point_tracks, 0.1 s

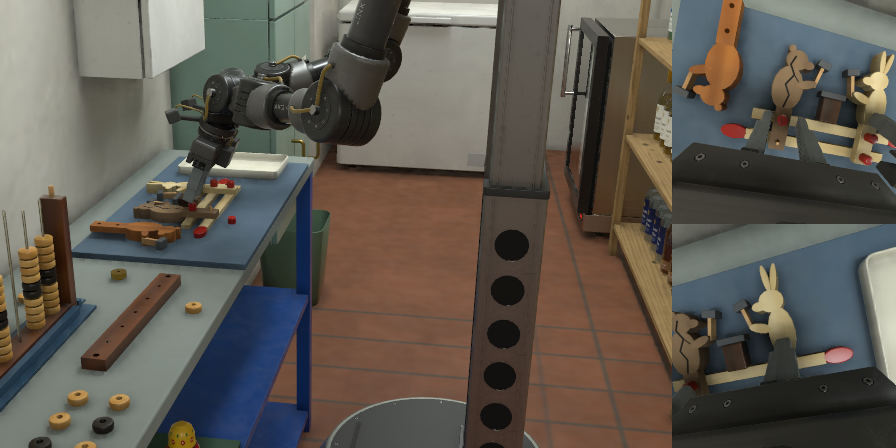R -285 -95 1835, -39 84 37, 15 -34 93, 0. L -276 -62 1683, -38 85 37, 15 -34 93, 34. Base. Camera 606, 1 -94 -35
0: (219.2, 127.3, 1.790)
1: (198.3, 179.0, 1.826)
2: (201.1, 176.2, 1.844)
10: (212.5, 136.0, 1.638)
11: (196.2, 186.7, 1.708)
12: (187.8, 195.3, 1.658)
base: (0.000, 0.000, 0.000)

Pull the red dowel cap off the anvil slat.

0: (218.3, 133.1, 1.796)
1: (197.8, 184.7, 1.831)
2: (200.6, 181.9, 1.850)
10: (211.2, 143.6, 1.643)
11: (195.4, 194.0, 1.713)
12: (186.9, 202.8, 1.663)
